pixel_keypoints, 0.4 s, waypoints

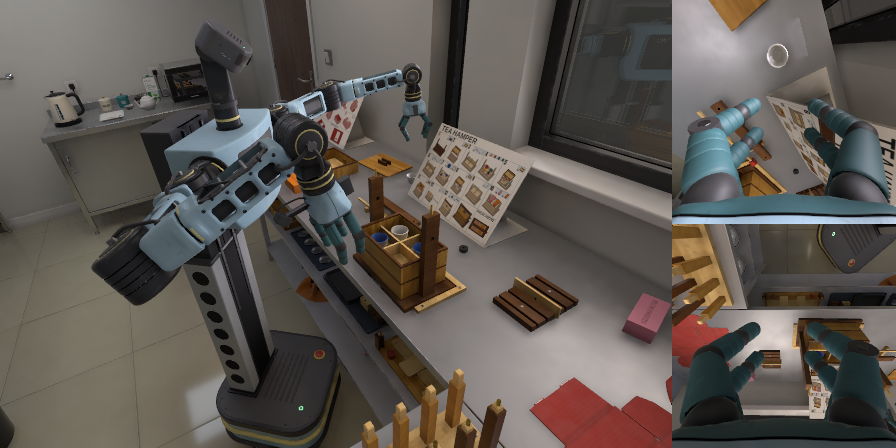R 12 36 696, 30 74 60, -46 -44 77, 47, tips 19 -32 131, 19 32 131, -19 32 131, -19 -32 131. L 304 -340 1437, 17 83 53, 98 -14 -10, 48, tips 19 32 130, 19 -32 131, -19 -32 131, -19 32 131. Base. Camera 753, -9 -84 -54

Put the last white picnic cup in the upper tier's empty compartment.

R485451500515542497496514503t500500499i500501500m500500500r500500500 L575355576587394575568399572i500499500m500499500r500501500 B500500499
